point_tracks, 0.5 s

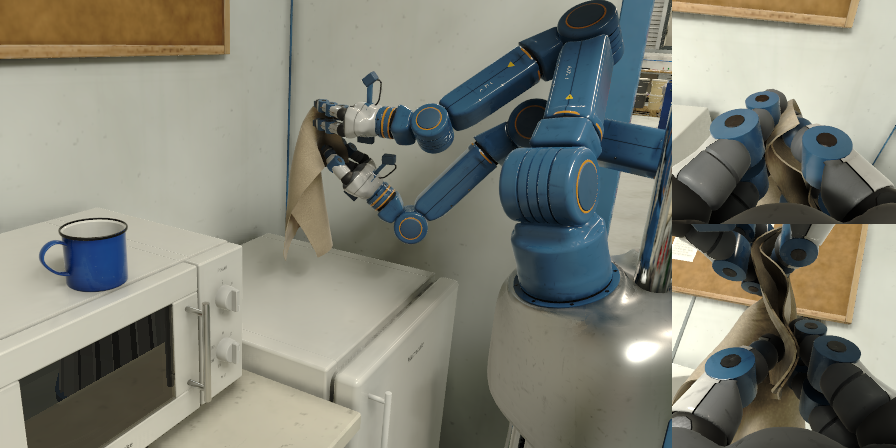R -5 -146 1241, -73 -67 -8, 33 -46 83, 0, tips 0 -11 118, 15 12 121, -15 10 120. L -17 -216 1192, -88 -20 42, 47 -38 80, 0, tips 0 5 116, 19 -7 119, -17 -10 120. Camera 1426, 5 -95 -31
0: (375.5, 191.3, 1.251)
1: (331.1, 153.3, 1.233)
2: (334.3, 149.8, 1.249)
3: (0.000, -0.011, 0.118)
4: (0.015, 0.012, 0.121)
5: (-0.015, 0.010, 0.120)
10: (382.2, 120.9, 1.141)
11: (328.5, 111.9, 1.200)
12: (323.6, 114.3, 1.184)
13: (0.000, 0.005, 0.116)
14: (0.019, -0.007, 0.119)
15: (-0.017, -0.010, 0.120)

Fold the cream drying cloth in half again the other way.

0: (390.1, 188.5, 1.225)
1: (339.1, 157.4, 1.223)
2: (342.2, 154.3, 1.240)
3: (0.000, 0.009, 0.104)
4: (0.015, -0.006, 0.111)
5: (-0.015, -0.006, 0.111)
10: (382.2, 111.0, 1.135)
11: (329.2, 115.0, 1.202)
12: (324.4, 117.2, 1.186)
13: (0.000, -0.011, 0.104)
14: (0.015, 0.006, 0.111)
15: (-0.016, 0.008, 0.110)
